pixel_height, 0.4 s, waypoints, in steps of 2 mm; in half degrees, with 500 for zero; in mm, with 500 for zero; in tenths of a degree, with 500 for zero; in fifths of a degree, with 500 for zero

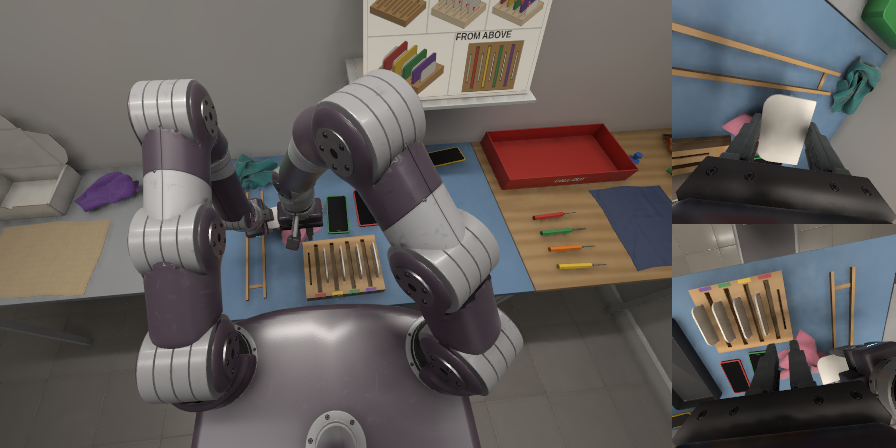R -79 654 344, -1 100 1, -99 -1 -12, 18. L -207 742 438, 2 88 47, -22 -45 86, 59. Base. Head -3 60. Camera 1651, 0 87 50, 100 0 0

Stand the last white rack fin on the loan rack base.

R302233500500500500503 L268228456466481458489 E500499
